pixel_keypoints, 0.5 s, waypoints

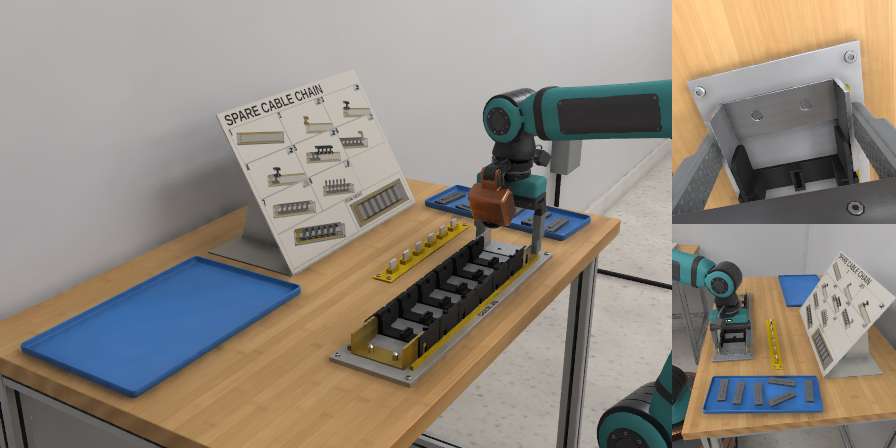R 302 28 1581, 2 93 37, 83 20 -53, 94. Camera 1504, -2 -93 -37

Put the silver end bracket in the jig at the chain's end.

R673428501636513503704536498
